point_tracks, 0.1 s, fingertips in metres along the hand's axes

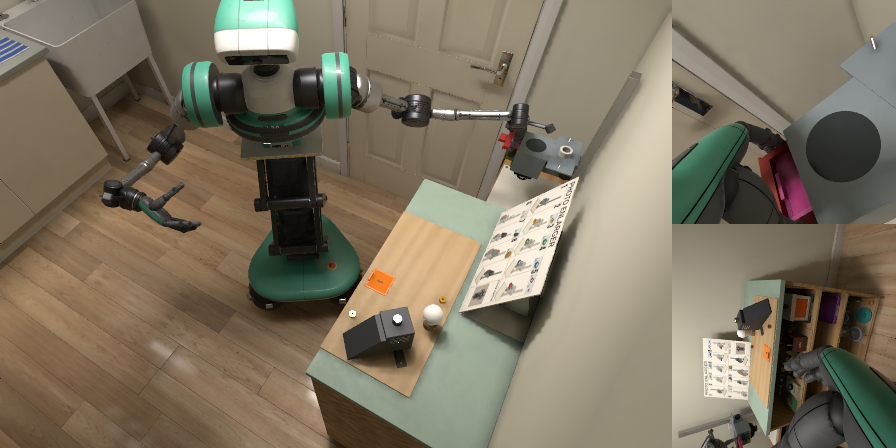R -427 -53 1252, 94 -33 0, 33 94 11, 96, tips 15 -12 123, 21 106 124, 4 106 125, -13 107 122, -28 104 102. L 660 -307 1600, 2 56 83, -49 72 -48, 89, tips 14 4 125, 23 -101 125, 6 -100 125, -10 -43 56, -22 -42 51. Base. Camera 2064, -4 -59 -81
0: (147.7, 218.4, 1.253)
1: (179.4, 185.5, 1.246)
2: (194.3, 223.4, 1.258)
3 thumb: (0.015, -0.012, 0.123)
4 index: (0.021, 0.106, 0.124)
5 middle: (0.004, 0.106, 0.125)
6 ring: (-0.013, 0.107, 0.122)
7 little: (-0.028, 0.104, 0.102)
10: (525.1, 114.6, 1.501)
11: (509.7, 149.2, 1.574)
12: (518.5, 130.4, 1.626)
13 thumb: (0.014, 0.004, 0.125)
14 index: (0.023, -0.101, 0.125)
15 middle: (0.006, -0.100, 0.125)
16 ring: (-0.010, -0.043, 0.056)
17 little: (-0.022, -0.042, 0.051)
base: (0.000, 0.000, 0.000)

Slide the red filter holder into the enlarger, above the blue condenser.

0: (147.6, 218.5, 1.253)
1: (179.3, 185.5, 1.246)
2: (194.2, 223.4, 1.258)
10: (525.3, 114.5, 1.500)
11: (510.3, 147.8, 1.577)
12: (518.2, 131.6, 1.622)
13 thumb: (0.014, 0.005, 0.125)
14 index: (0.023, -0.100, 0.125)
15 middle: (0.006, -0.099, 0.125)
16 ring: (-0.010, -0.044, 0.056)
17 little: (-0.021, -0.041, 0.051)
